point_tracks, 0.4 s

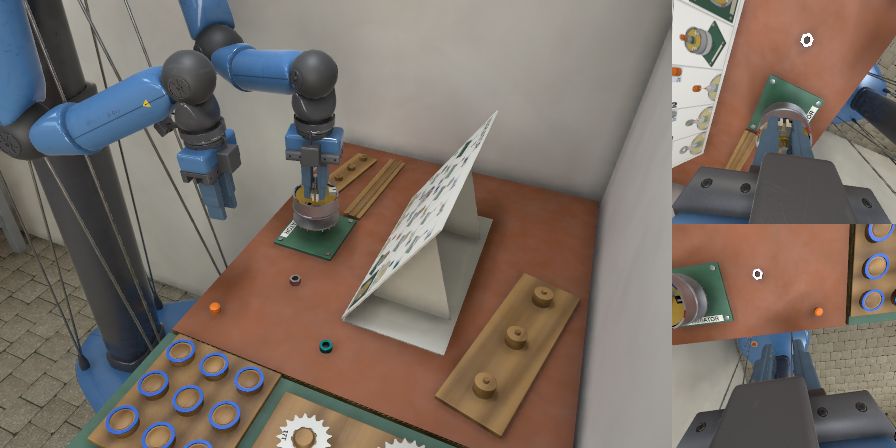R -189 -30 889, 8 79 61, -36 59 -72, 24. L -38 -63 990, -1 79 62, -99 -11 12, 16. Base. Camera 704, 1 -79 -62
0: (205.0, 141.3, 0.817)
1: (228.1, 197.8, 0.905)
2: (214.6, 212.7, 0.873)
10: (313.7, 131.0, 0.916)
11: (305.0, 187.9, 0.992)
12: (324.0, 189.9, 0.988)
base: (0.000, 0.000, 0.000)

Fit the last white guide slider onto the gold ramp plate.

0: (205.0, 141.2, 0.817)
1: (228.1, 197.7, 0.905)
2: (214.6, 212.6, 0.873)
10: (307.6, 130.8, 0.936)
11: (303.9, 186.3, 1.013)
12: (313.5, 188.8, 1.007)
